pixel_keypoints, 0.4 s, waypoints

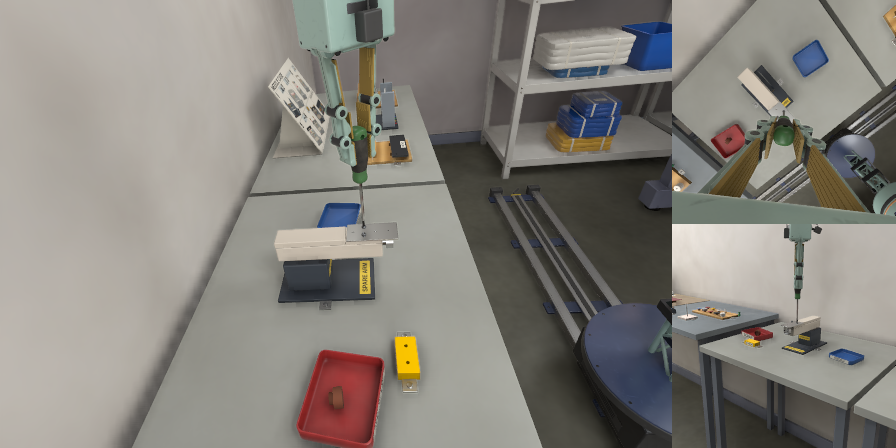R 36 -133 634, 12 80 58, 79 -43 43, 30. Camera 570, -11 -80 -58

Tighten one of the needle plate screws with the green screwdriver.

R514282508508391527533387488
